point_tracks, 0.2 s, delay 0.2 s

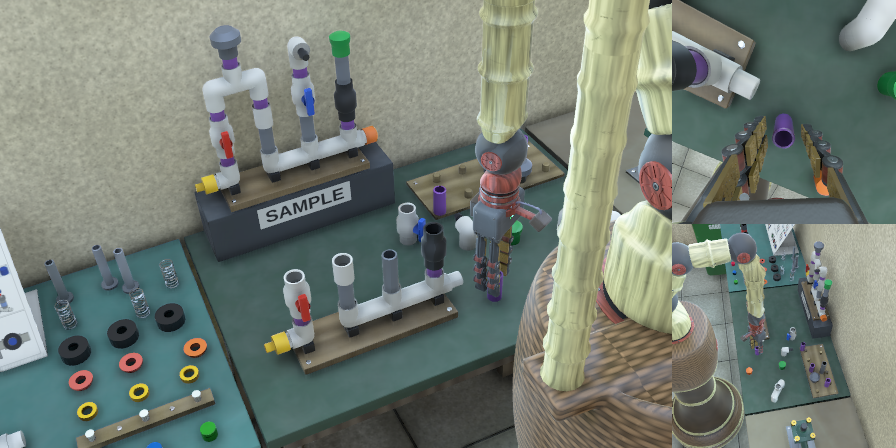R 290 91 1438, 10 76 64, 62 -55 56, 44. Base. Camera 1087, -9 -76 -65
0: (497.0, 222.9, 1.361)
1: (485.7, 283.8, 1.420)
2: (503.7, 263.0, 1.456)
base: (0.000, 0.000, 0.000)

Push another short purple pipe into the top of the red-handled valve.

0: (497.1, 225.0, 1.364)
1: (487.0, 283.6, 1.426)
2: (501.8, 266.4, 1.456)
